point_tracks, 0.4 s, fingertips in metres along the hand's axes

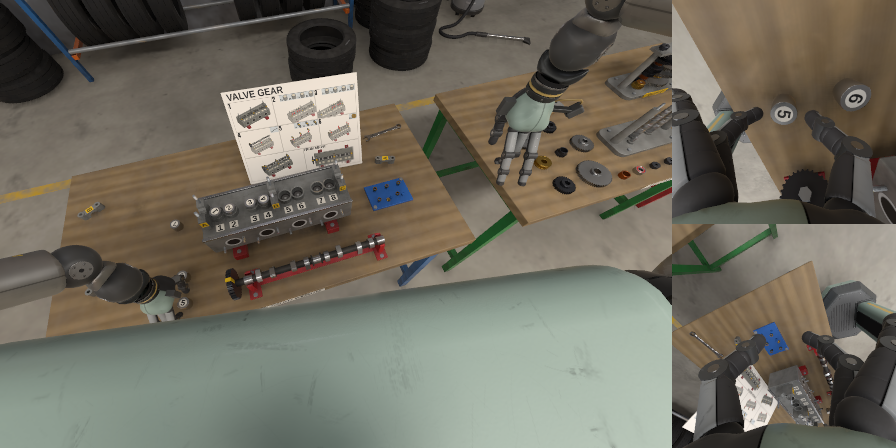R 381 -178 611, 0 45 89, -4 89 -45, 42, tips 0 -31 145, 23 103 129, 0 29 147, -23 102 129. L -433 219 726, 0 44 90, 1 -90 44, 49, tips 0 34 145, 23 -101 131, 0 -32 147, -23 -102 129. Base. Camera 784, 0 -44 -90
0: (530.7, 103.9, 0.503)
1: (493.2, 137.8, 0.624)
2: (499.5, 157.8, 0.597)
3 thumb: (0.000, -0.031, 0.145)
4 index: (0.023, 0.103, 0.129)
5 middle: (0.000, 0.029, 0.147)
6 ring: (-0.023, 0.102, 0.129)
10: (153.6, 292.6, 0.618)
11: (183.9, 288.8, 0.741)
12: (177.1, 314.0, 0.711)
13 thumb: (0.000, 0.034, 0.145)
14 index: (0.023, -0.101, 0.131)
15 middle: (0.000, -0.032, 0.147)
16 ring: (-0.023, -0.102, 0.129)
base: (0.000, 0.000, 0.000)

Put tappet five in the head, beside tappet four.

0: (530.9, 104.2, 0.503)
1: (493.3, 138.0, 0.624)
2: (499.6, 158.1, 0.596)
4 index: (0.023, 0.102, 0.129)
10: (155.5, 293.4, 0.625)
11: (184.8, 290.7, 0.746)
12: (178.9, 313.0, 0.719)
13 thumb: (0.000, 0.029, 0.145)
14 index: (0.023, -0.103, 0.129)
15 middle: (0.000, -0.027, 0.147)
16 ring: (-0.023, -0.102, 0.130)
